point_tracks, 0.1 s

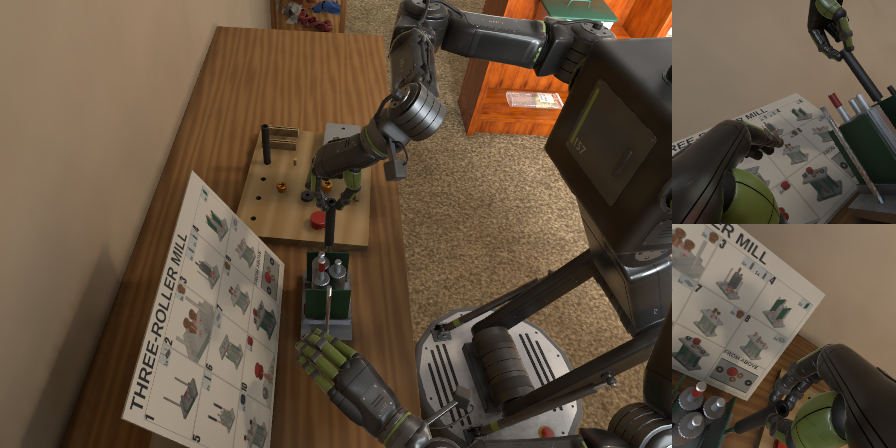R -6 -37 837, -8 66 75, -99 -16 4, 8, tips 16 36 123, 24 58 125, 6 60 125, -10 43 56, -22 42 51. L -8 222 785, -57 -6 82, 44 82 37, 96, tips 15 12 123, 21 -106 124, 4 -106 125, -13 -107 122, -28 -104 102. Base. Camera 839, 5 -67 -74
0: (337.1, 147.1, 0.747)
1: (339.6, 202.5, 0.837)
2: (323.3, 199.9, 0.838)
3: (0.016, 0.036, 0.123)
4: (0.024, 0.058, 0.125)
5: (0.006, 0.060, 0.125)
6: (-0.010, 0.043, 0.056)
7: (-0.022, 0.042, 0.051)
10: (378.1, 386.5, 0.686)
11: (345.7, 386.2, 0.806)
12: (313.6, 334.7, 0.763)
13: (0.015, 0.012, 0.123)
14: (0.021, -0.106, 0.124)
15: (0.004, -0.106, 0.125)
16: (-0.013, -0.107, 0.122)
17: (-0.028, -0.104, 0.102)
base: (0.000, 0.000, 0.000)

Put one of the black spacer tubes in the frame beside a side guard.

0: (336.4, 163.0, 0.771)
1: (336.5, 214.9, 0.861)
2: (325.3, 213.1, 0.861)
3: (0.017, 0.055, 0.116)
4: (0.022, 0.050, 0.122)
5: (0.006, 0.048, 0.119)
6: (-0.010, 0.044, 0.056)
7: (-0.021, 0.041, 0.051)
10: (378.1, 386.5, 0.686)
11: (345.8, 386.2, 0.806)
12: (313.6, 334.7, 0.763)
